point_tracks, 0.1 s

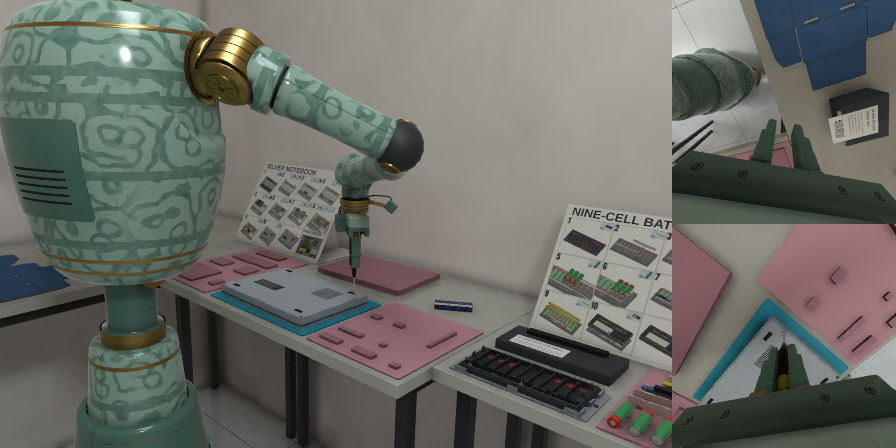R 44 88 1337, 0 97 23, 15 22 -96, 12. L -642 -38 1507, -1 97 23, -25 -23 94, 22. Base. Camera 506, 1 -97 -22
0: (353.9, 210.7, 1.310)
1: (352.4, 258.6, 1.352)
2: (354.9, 262.5, 1.321)
10: (89.4, 163.8, 1.480)
11: (94.8, 207.3, 1.527)
12: (92.4, 210.5, 1.487)
base: (0.000, 0.000, 0.000)

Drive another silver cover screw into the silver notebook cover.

0: (353.9, 210.4, 1.308)
1: (350.9, 259.2, 1.344)
2: (356.6, 261.2, 1.329)
